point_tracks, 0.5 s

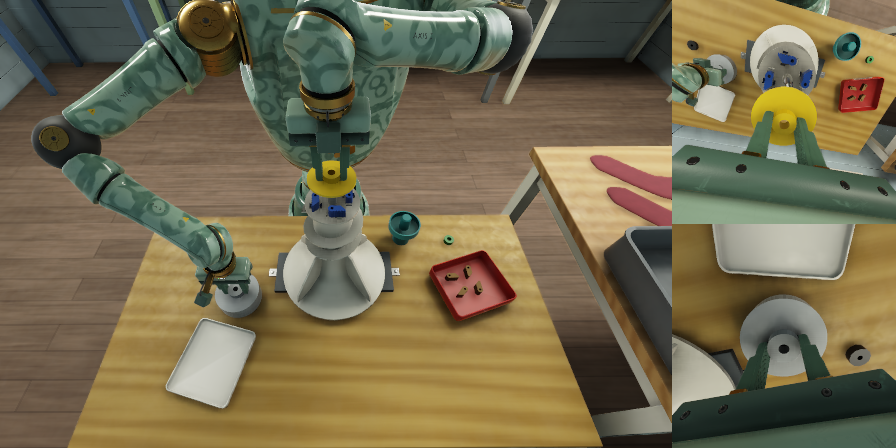R -252 162 797, -1 58 82, -100 2 -2, 38. L -8 -85 517, 2 59 81, 100 -1 -2, 28. Base. Camera 794, -1 -59 -81
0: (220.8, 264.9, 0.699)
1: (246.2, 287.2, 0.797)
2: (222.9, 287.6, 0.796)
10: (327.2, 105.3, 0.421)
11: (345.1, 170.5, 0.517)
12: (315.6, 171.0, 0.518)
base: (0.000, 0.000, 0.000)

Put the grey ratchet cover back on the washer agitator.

0: (220.9, 265.0, 0.700)
1: (244.3, 287.3, 0.798)
2: (225.0, 287.7, 0.797)
10: (326.5, 103.4, 0.456)
11: (335.3, 164.8, 0.553)
12: (323.8, 165.0, 0.553)
